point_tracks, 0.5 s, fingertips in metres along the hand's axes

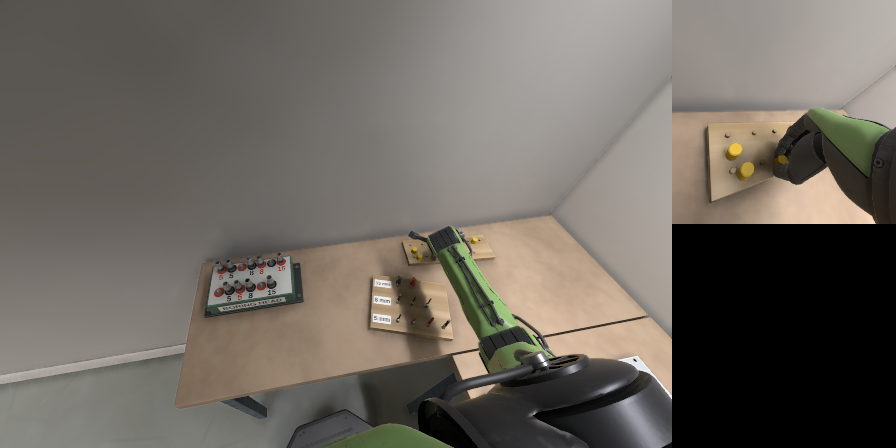R 332 102 868, 2 64 77, 62 -61 49, 10, tips 15 34 125, 24 58 125, 7 60 125, -10 40 66. Base. Head -17 49. Camera 755, 0 -66 -75
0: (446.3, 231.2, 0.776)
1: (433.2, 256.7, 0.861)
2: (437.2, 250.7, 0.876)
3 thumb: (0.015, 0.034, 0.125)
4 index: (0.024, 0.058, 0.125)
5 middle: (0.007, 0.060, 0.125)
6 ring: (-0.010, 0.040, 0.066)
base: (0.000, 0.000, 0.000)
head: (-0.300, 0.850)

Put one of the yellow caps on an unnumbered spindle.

0: (448.9, 225.4, 0.757)
1: (435.8, 251.0, 0.844)
2: (438.8, 247.1, 0.853)
3 thumb: (0.017, 0.054, 0.117)
4 index: (0.021, 0.048, 0.122)
5 middle: (0.006, 0.050, 0.121)
6 ring: (-0.010, 0.040, 0.061)
head: (-0.297, 0.850)
